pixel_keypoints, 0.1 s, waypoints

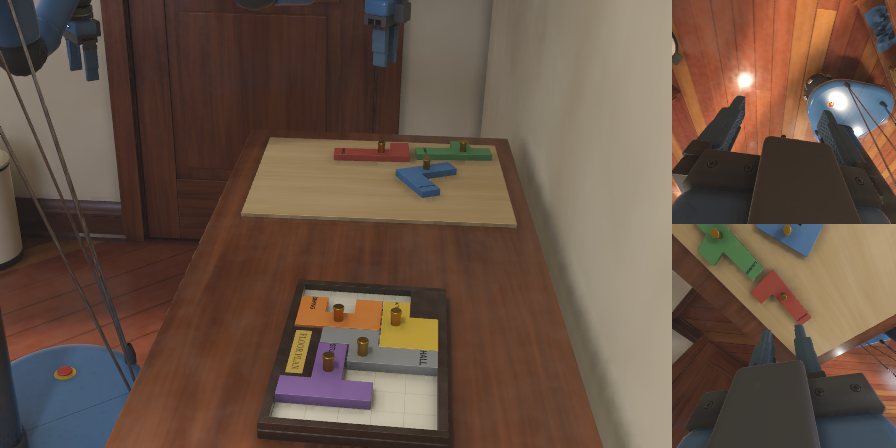R 98 -333 1744, -2 90 44, -53 36 -77, 28. L -598 -365 2059, -2 90 44, 58 36 -73, 94. Base. Camera 1424, 2 -90 -44

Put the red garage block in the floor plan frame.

R549196511 L245222510 B500500500
